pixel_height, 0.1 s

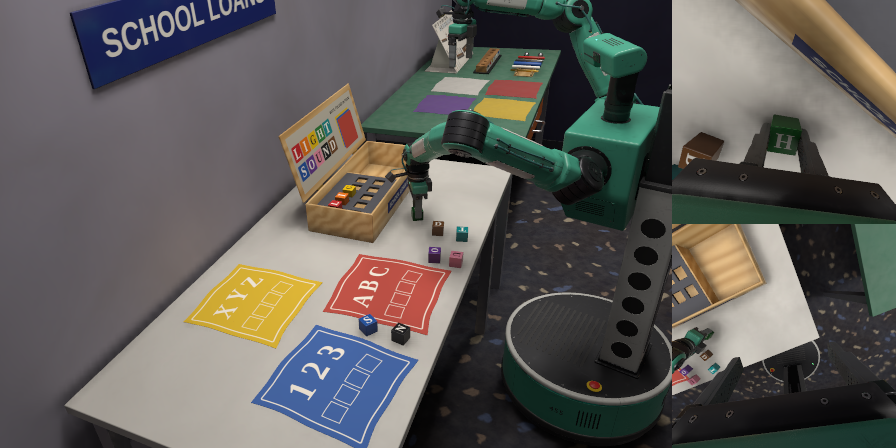R 390 529 1913, 0 100 0, 61 0 79, 110. L 205 934 1597, 0 100 0, -4 0 100, 34. Base. Camera 961, -4 52 86, 100 7 0

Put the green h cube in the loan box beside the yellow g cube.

R460058432500500500500 L416208038500500500492
